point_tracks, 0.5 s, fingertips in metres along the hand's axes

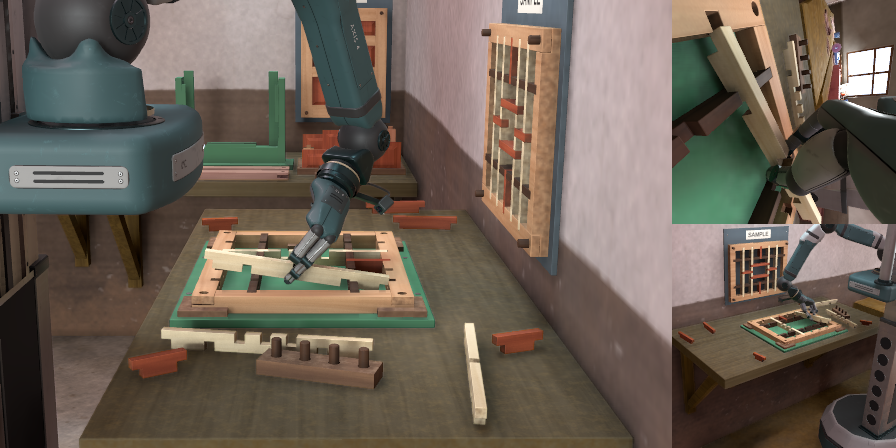R -63 69 1336, -58 80 15, 3 21 -98, 0, tips 15 36 124, 16 58 125, 7 44 70. Base. Camera 413, 1 -97 -22
0: (340.0, 203.7, 1.318)
1: (290.5, 269.8, 1.346)
2: (290.3, 273.4, 1.326)
3 thumb: (0.015, 0.036, 0.124)
4 index: (0.016, 0.058, 0.125)
5 middle: (0.007, 0.044, 0.070)
base: (0.000, 0.000, 0.000)

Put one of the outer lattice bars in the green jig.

0: (340.4, 206.5, 1.318)
1: (290.8, 272.5, 1.346)
2: (290.6, 276.1, 1.326)
3 thumb: (0.017, 0.052, 0.118)
4 index: (0.018, 0.042, 0.119)
5 middle: (0.007, 0.044, 0.064)
